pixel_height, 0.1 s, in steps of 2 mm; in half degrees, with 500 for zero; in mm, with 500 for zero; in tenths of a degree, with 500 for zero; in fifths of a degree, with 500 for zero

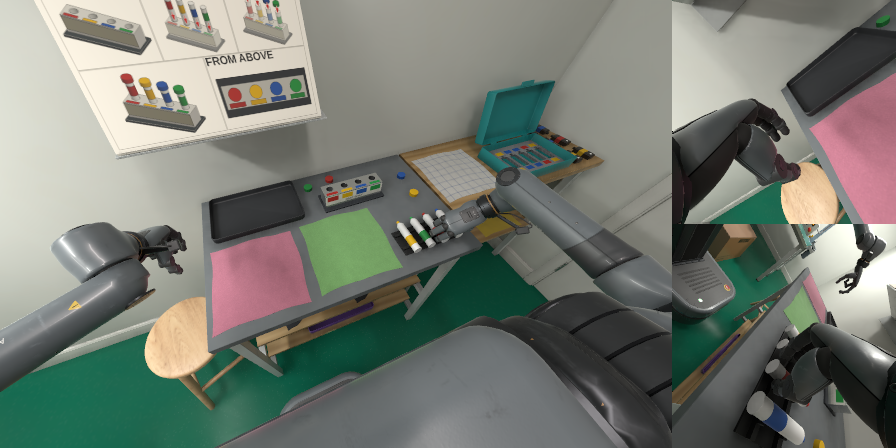R 327 578 426, -13 93 33, -93 0 -37, 18, tips 17 28 123, 25 63 124, 6 63 124, -13 40 66. L -383 491 290, 0 100 0, 38 0 -92, 48, tips 17 -15 124, 26 -79 125, 6 -79 124, -13 -40 67. Base. Head -22 51. Camera 1412, 0 78 63, 100 0 0

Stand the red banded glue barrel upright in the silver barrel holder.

R442233418500500500484t504530489i499485495m500484493r500500497 L177257460500500500501t500501500i500500500m500500500r500500500 B500500500
